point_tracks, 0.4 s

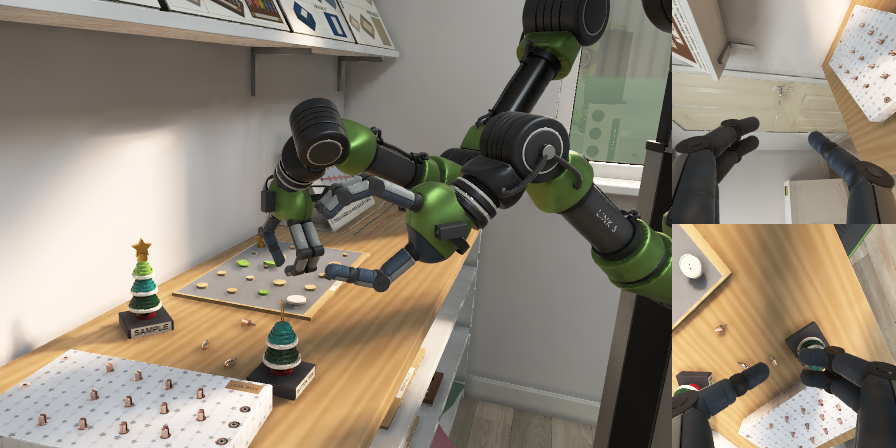R -77 74 890, -4 96 26, 63 22 -74, 28, tips 0 -22 128, 12 22 130, -12 22 130. L -1 17 595, -96 16 -22, 9 95 30, 53, tips 0 35 145, 12 -35 146, -12 -35 146. Base. Camera 1265, 4 -96 -26
0: (287.6, 195.6, 0.859)
1: (277.9, 265.3, 0.907)
2: (295.0, 273.9, 0.872)
3: (0.000, -0.022, 0.128)
4: (0.012, 0.022, 0.130)
5: (-0.012, 0.022, 0.130)
10: (438.6, 220.6, 0.622)
11: (337.5, 270.5, 0.606)
12: (331.3, 205.6, 0.584)
13: (0.000, 0.035, 0.145)
14: (0.012, -0.035, 0.146)
15: (-0.012, -0.035, 0.146)
base: (0.000, 0.000, 0.000)

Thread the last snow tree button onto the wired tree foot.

0: (292.4, 214.4, 0.966)
1: (279.8, 275.9, 1.014)
2: (303.4, 283.5, 0.982)
3: (0.000, -0.027, 0.129)
4: (0.012, 0.027, 0.131)
5: (-0.012, 0.027, 0.131)
10: (438.5, 220.5, 0.622)
11: (337.6, 270.6, 0.606)
12: (331.3, 205.4, 0.584)
13: (0.000, 0.036, 0.145)
14: (0.012, -0.034, 0.146)
15: (-0.012, -0.034, 0.146)
